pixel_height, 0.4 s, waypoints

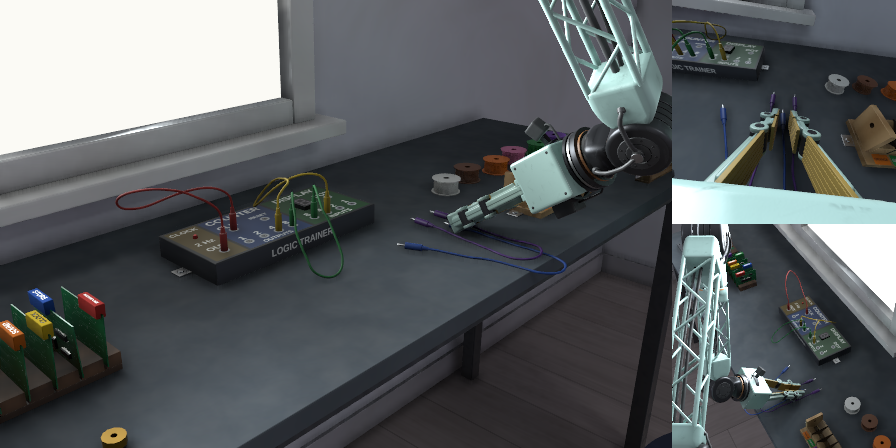R 217 438 1115, -55 58 60, 74 0 67, 21. Camera 466, 0 37 93, 100 1 0

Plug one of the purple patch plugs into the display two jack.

R466207045500500500509
